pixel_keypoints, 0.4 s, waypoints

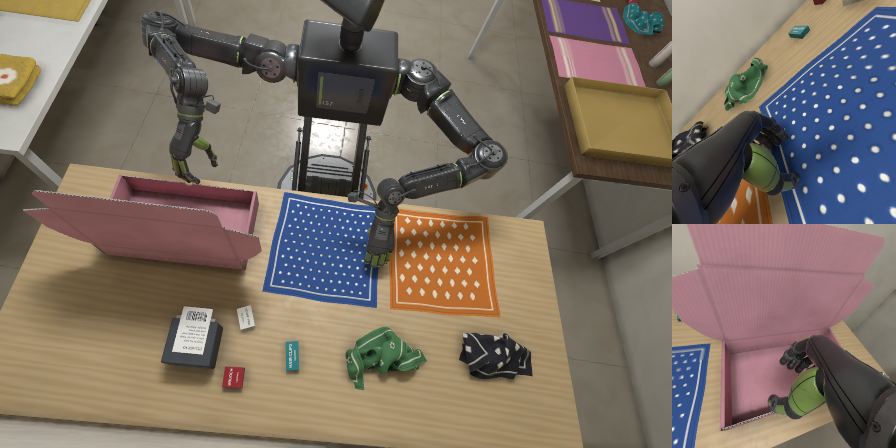R -350 -141 982, 26 59 76, -64 70 -32, 50, tips 15 15 124, 21 79 125, 4 80 125, -12 80 122, -28 82 109. L 106 86 1153, -9 42 90, 13 -89 43, 50, tips 15 -14 124, 21 -79 125, 4 -80 125, -12 -80 122, -27 -81 110. Base. Camera 1082, 10 -42 -90

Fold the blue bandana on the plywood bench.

R350392531388424522373448530t500500500i500500500r500500500 L540517500534526498531553502t500500500i500500500m500500500r500500500 B500500500
